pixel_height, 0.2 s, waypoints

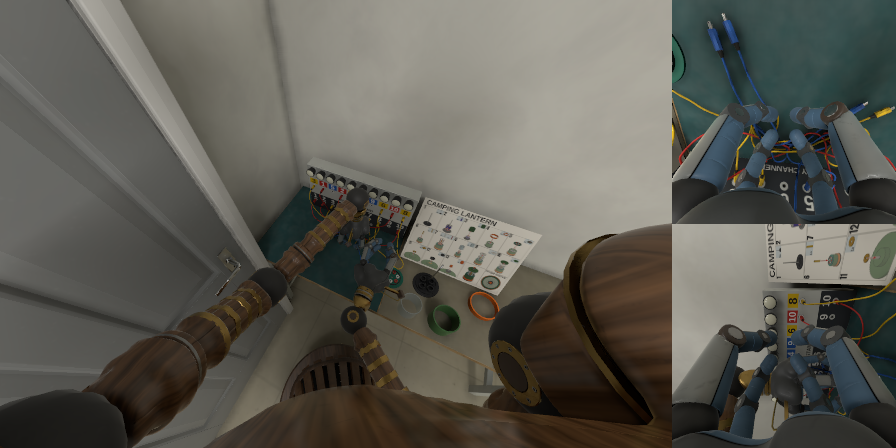R 176 730 414, 43 0 90, -64 71 31, 35, tips 0 -27 179, 28 0 179, 0 27 179, -28 0 179. L 76 877 533, 0 100 0, -87 0 -49, 32, tips 0 26 179, 26 0 179, 0 -26 179, -26 0 179. Base. Head -10 54. Camera 945, 0 81 58, 100 0 0

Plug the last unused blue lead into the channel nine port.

R382246215500500500499t500500500i500500500m500500500r500500500 L352241055500500500501t500500500i500500500m500500500r500500500 B500500500 E500500
